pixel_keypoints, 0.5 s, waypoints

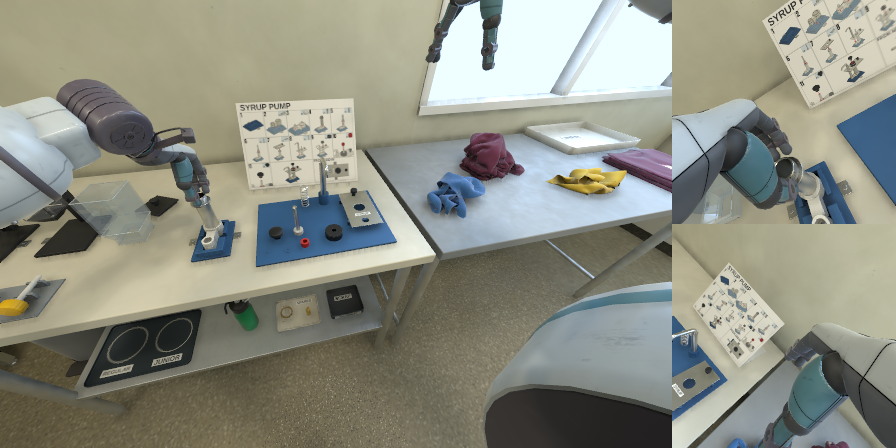R 279 -379 509, 0 73 68, -54 -57 62, 119, tips 21 -14 152, 30 130 154, 6 130 155. L -361 -79 586, 2 74 67, 27 65 -71, 38, tips 21 -28 153, 33 -86 155, 9 -87 154. Base. Camera 479, 0 -73 -68

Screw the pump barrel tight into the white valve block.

R644139502650255502596245501t500500500 L339388501370455530354452474t500498500i500500500m500500500 B500500500
